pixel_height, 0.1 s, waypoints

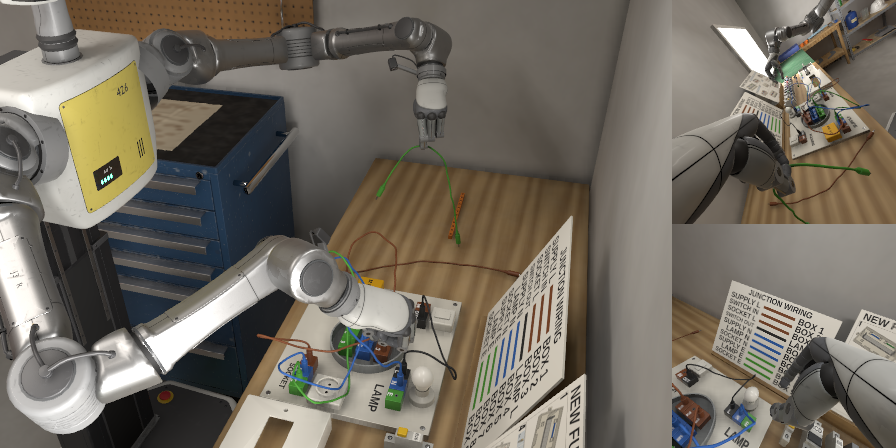R 61 743 787, 6 94 35, 99 0 -16, 14, tips 15 29 134, 16 72 136, 7 47 80, -11 43 71. L 177 703 1347, 0 99 -10, 4 10 99, 0, tips 19 -46 123, 20 -58 124, 7 -49 67, -11 -47 60. Base. Camera 966, -2 56 83, 100 3 0

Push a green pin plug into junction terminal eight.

R390320218500477500499t500501500i500500500m500500500r500500500 L423117341503499500501t502484492i502514492m500500501r500500500 B500500500
